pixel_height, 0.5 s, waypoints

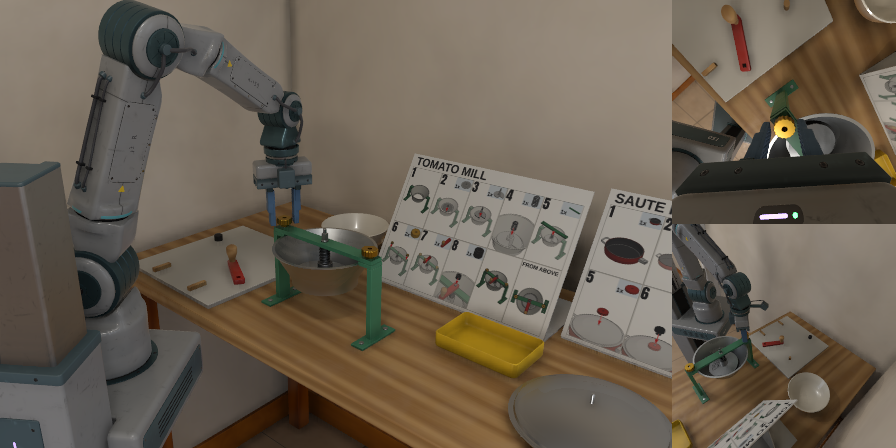R -108 469 1251, 0 100 0, 96 -1 29, 37. Camera 656, 0 36 93, 100 0 0

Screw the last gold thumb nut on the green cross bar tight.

R283217187500374500500
